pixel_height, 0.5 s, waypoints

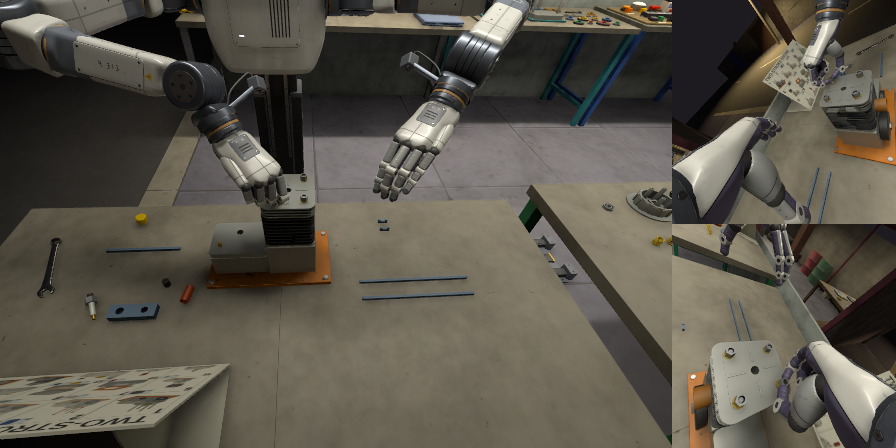R -105 406 440, 7 100 1, 76 -5 -65, 1, tips 17 35 106, 18 57 108, 6 44 63, -10 42 56, -22 42 50. L 132 354 460, -11 98 -13, 64 17 75, 96, tips 15 19 119, 21 -112 121, 4 -112 122, -12 -113 118, -28 -111 98. Base. Camera 626, 3 72 69, 100 -5 0

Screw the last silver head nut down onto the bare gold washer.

R269202219500500500508t500495501i499506500m500500502r500499501l501500500 L398178272t500500500r500500500l500500500
